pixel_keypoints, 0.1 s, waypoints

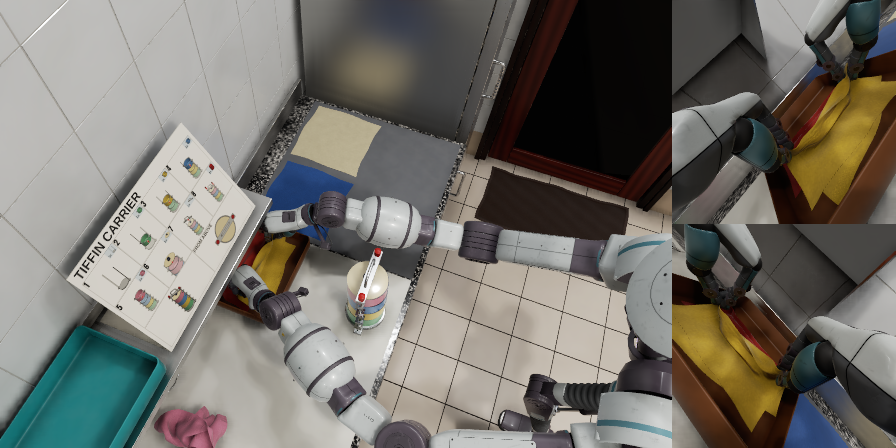R -203 36 1676, -38 33 86, -93 -15 -35, 0, tips 21 47 154, 30 63 155, 6 61 155. L -281 190 1586, -38 32 87, 60 80 -3, 0, tips 21 -48 152, 31 -62 155, 7 -60 153. Base. Camera 1519, 0 -51 -86

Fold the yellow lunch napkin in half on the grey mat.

R438496514430515513424514513t503528490i499482492m500492496 L406579515398597514394588513t502480492i497515493m500504498 B500500500
